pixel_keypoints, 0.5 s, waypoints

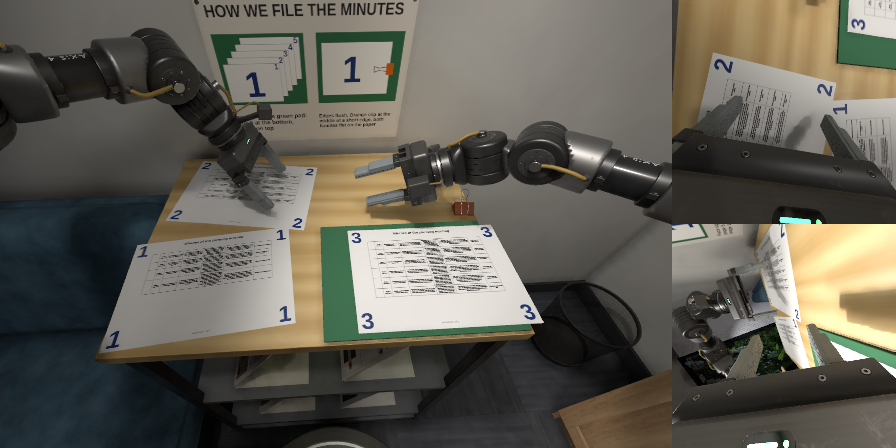R 60 -71 574, -93 19 32, 37 64 67, 64. L -135 -86 642, 50 61 61, -9 74 -66, 110. Base. Head 2 48. Camera 466, 0 -67 -74

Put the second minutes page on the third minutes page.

R537402570472404577490448568 L402395544432486542444427537
